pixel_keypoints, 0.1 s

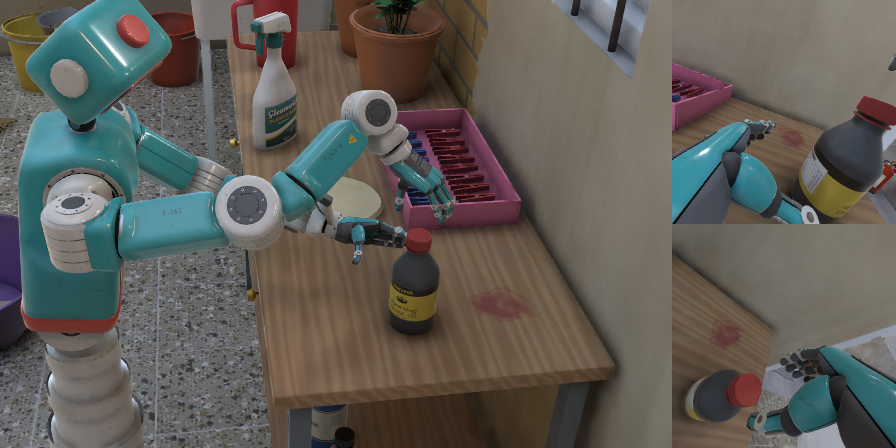R 119 -20 1225, -2 83 56, 96 17 -21, 52, tips 10 0 82, 14 62 83, 3 62 83, -8 62 80, -18 62 71. L 78 45 1348, 54 67 -51, -83 30 -48, 63, tips 10 23 72, 14 -84 74, 3 -85 73, -8 -86 71, -20 -81 57. Camera 1673, 3 -83 -56

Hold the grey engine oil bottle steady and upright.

R595363502561470503614483502t500500500i500500500m500500500r500501500l500501500 L508470500529559499572532500t500500500i500498498m500500500l500500500
